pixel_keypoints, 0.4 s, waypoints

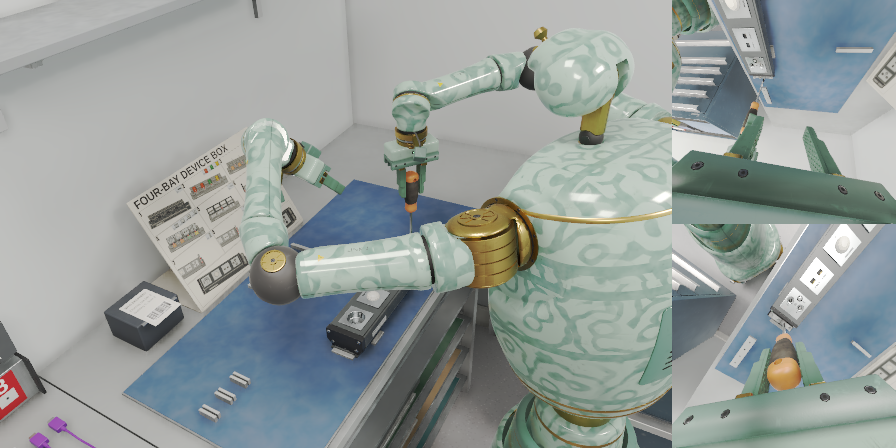R 170 -79 1307, 7 82 57, -94 24 -23, 33. L -17 -87 1229, 55 31 77, -68 -37 64, 55. Base. Camera 904, -8 -82 -56

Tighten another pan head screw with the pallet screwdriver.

R575379504577448503571452505 L457404500 B500500500
